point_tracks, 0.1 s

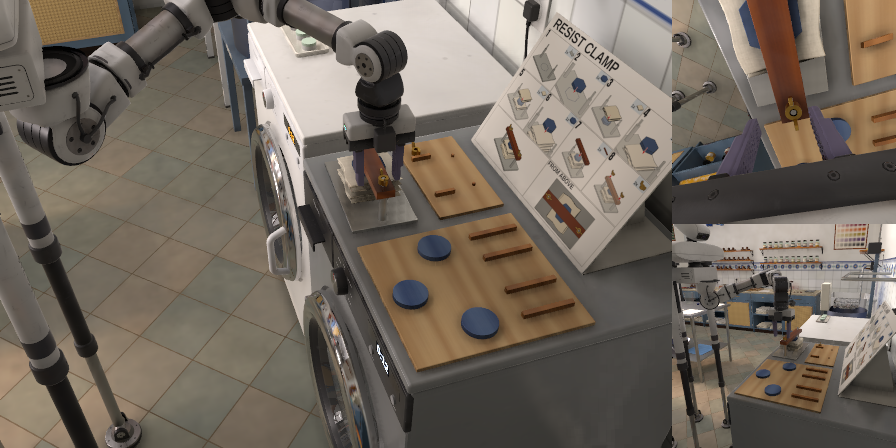R 72 -85 1212, 3 75 66, 97 -17 15, 54. Base. Camera 848, -2 -76 -65
0: (378.1, 114.2, 1.133)
1: (356.3, 177.0, 1.207)
2: (397.6, 170.3, 1.218)
base: (0.000, 0.000, 0.000)

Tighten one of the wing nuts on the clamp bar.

0: (370.0, 121.6, 1.118)
1: (348.4, 184.7, 1.192)
2: (390.3, 177.9, 1.203)
